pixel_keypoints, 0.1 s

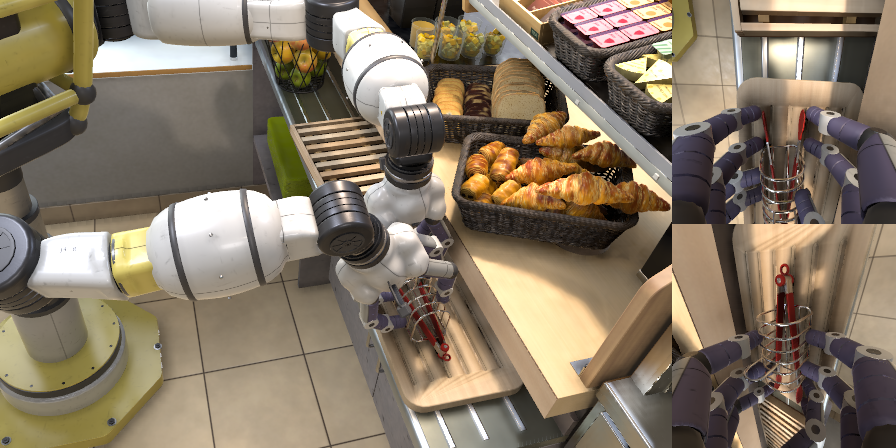R 148 135 1134, 42 43 80, -84 52 16, 68, tips 30 -46 234, 29 47 234, -29 41 233, -29 -46 234. L 126 74 1234, -1 68 73, 95 -21 21, 71, tips 29 48 235, 29 -49 234, -29 -48 235, -29 48 234. Camera 930, 9 -73 -68

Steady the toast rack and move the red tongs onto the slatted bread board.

R554572500592592502560620499t500509498i500486497m500492498r500513497 L564493500581543501538560500t500501500i500499500m500506499r500495500
